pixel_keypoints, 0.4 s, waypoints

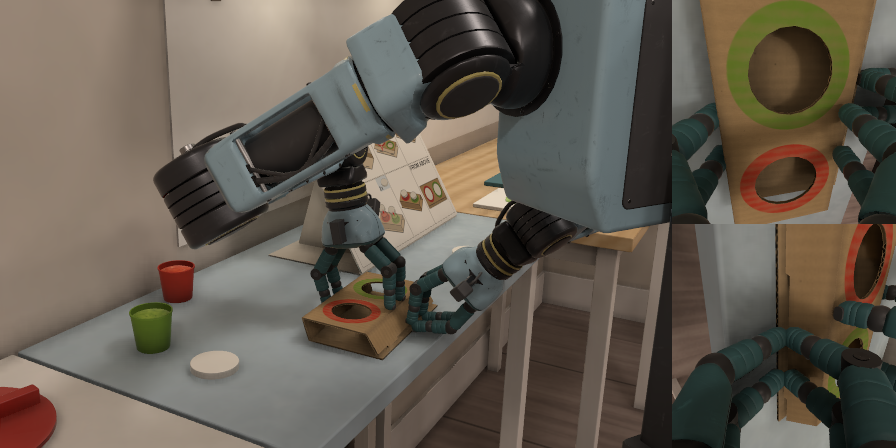R 122 131 1061, -62 60 51, -64 -76 10, 0, tips 18 -4 131, 19 7 131, -19 6 130, -19 -6 131. L 39 104 1074, 17 96 20, 88 -6 -48, 80, tips 19 47 131, 19 -49 131, -19 -50 131, -19 48 131. Base. Camera 1307, 0 -96 -29

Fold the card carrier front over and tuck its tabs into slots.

R645566501588645501579628501t500507497i500492497m500493497r500507497 L513487500555607503502608496t500500500i500509501m500512501r500500500 B500500500
